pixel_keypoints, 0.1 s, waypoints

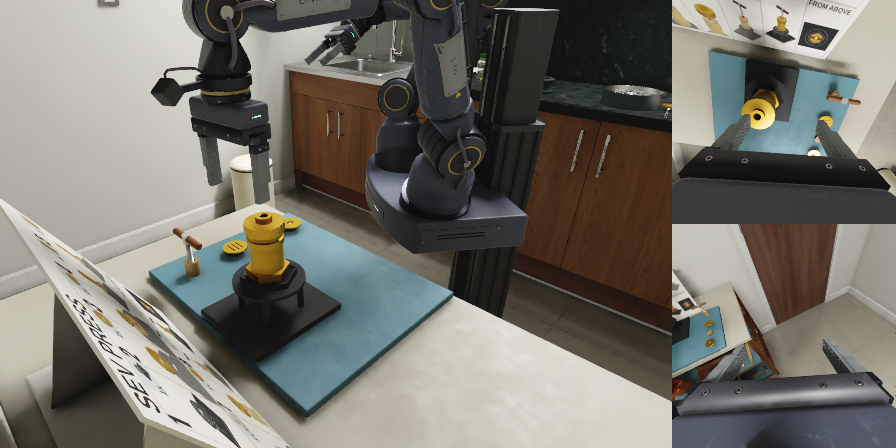R -54 -458 1219, -73 68 -6, -39 -34 86, 110. L -142 -56 624, 1 88 47, -77 -29 57, 95. Base. Camera 1248, 0 -88 -47

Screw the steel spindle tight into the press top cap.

R511213500 L352331596341433588392462588 B500500499
